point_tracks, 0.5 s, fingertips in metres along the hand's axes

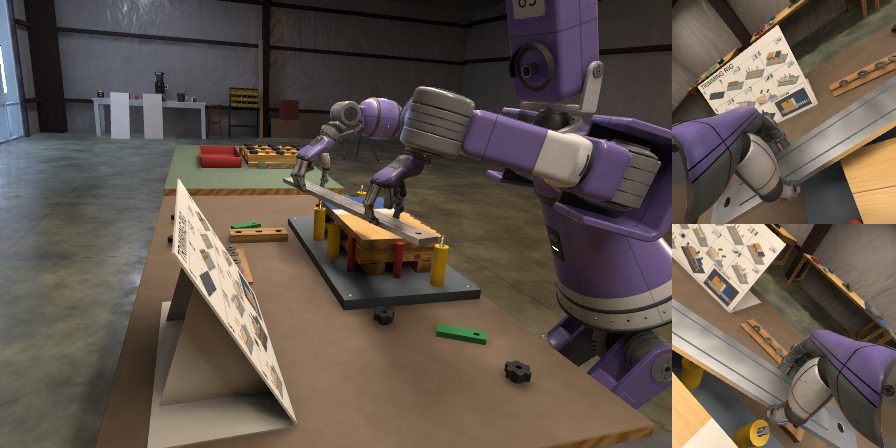R -66 -105 1256, -5 96 29, -85 11 -51, 44, tips 16 16 125, 24 76 125, 7 76 125, -10 42 56. L 106 -16 988, -5 96 28, 85 -10 52, 45, tips 15 -17 124, 24 -76 125, 6 -77 125, -11 -43 55. Base. Camera 450, 6 -96 -28
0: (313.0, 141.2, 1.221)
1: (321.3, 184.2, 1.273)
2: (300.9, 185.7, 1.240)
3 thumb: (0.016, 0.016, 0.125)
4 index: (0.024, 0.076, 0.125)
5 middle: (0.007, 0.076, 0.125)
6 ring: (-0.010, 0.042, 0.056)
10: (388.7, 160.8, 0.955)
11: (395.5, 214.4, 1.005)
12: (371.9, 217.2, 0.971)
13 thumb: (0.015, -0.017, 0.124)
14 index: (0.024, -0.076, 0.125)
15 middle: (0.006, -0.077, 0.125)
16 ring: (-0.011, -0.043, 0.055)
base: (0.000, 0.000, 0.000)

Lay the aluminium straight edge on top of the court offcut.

0: (312.9, 140.8, 1.221)
1: (318.9, 184.1, 1.268)
2: (303.2, 185.2, 1.242)
3 thumb: (0.017, 0.040, 0.120)
4 index: (0.023, 0.061, 0.123)
5 middle: (0.006, 0.065, 0.122)
10: (388.7, 160.6, 0.954)
11: (392.9, 214.6, 1.000)
12: (374.6, 216.8, 0.975)
13 thumb: (0.017, -0.040, 0.119)
14 index: (0.023, -0.064, 0.123)
15 middle: (0.006, -0.066, 0.123)
base: (-0.037, -0.019, -0.114)
